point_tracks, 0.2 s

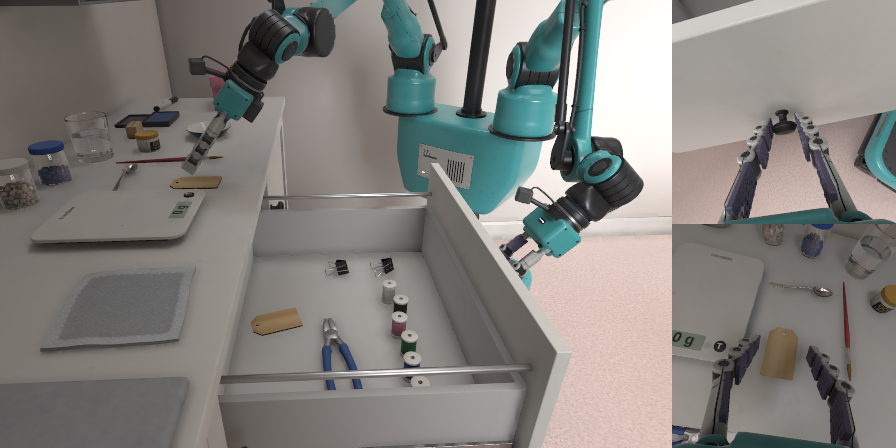R -257 -125 824, -61 71 35, -4 -47 88, 71. L 271 99 800, -68 66 32, -4 -47 88, 33. Camera 561, -1 -88 -47
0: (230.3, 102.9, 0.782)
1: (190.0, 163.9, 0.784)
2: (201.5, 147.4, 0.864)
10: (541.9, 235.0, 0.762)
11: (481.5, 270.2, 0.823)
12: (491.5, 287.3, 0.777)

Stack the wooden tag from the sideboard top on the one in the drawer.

0: (229.5, 105.6, 0.784)
1: (189.3, 166.4, 0.786)
2: (200.9, 149.8, 0.866)
10: (543.0, 235.8, 0.760)
11: (485.6, 276.2, 0.808)
12: (489.6, 282.9, 0.790)
